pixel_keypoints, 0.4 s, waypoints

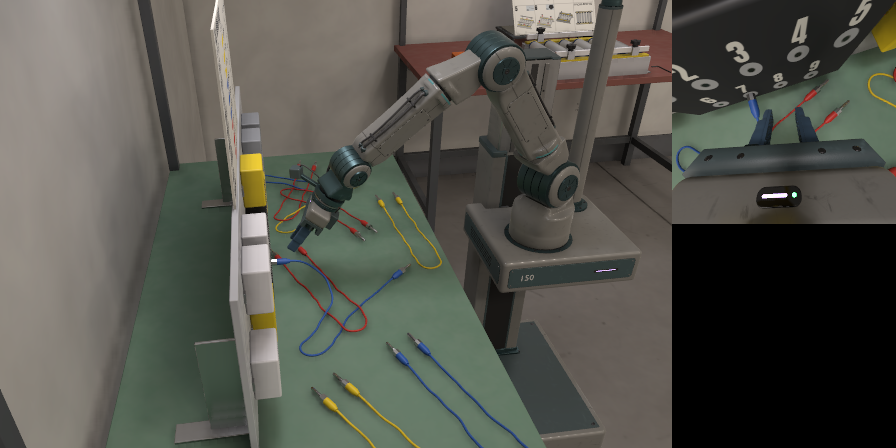R -91 38 1330, -54 70 47, 9 -51 86, 32. Base. Camera 821, -2 -85 -52

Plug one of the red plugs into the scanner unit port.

R491494525461553534468535531
